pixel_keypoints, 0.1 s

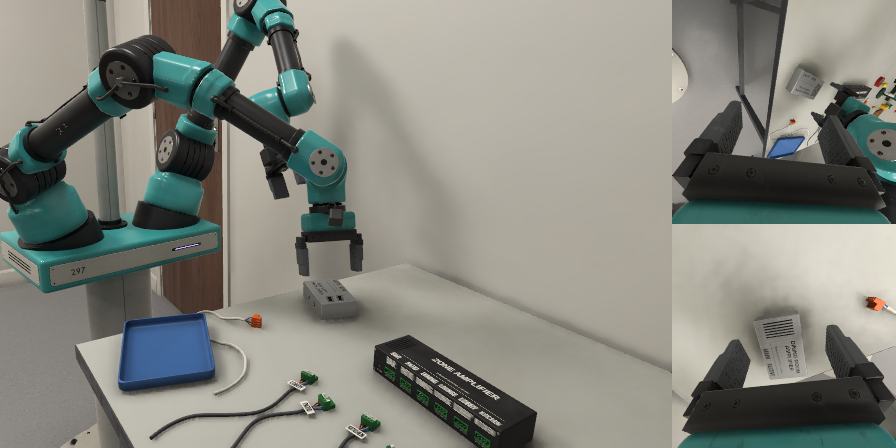R -10 82 974, 5 100 2, -94 5 -33, 94. L -100 -86 1157, 30 95 -12, 56 -27 -78, 94. Camera 438, 5 -96 -27

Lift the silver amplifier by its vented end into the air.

R494473501525563502469570502 L439370497466432497443455500
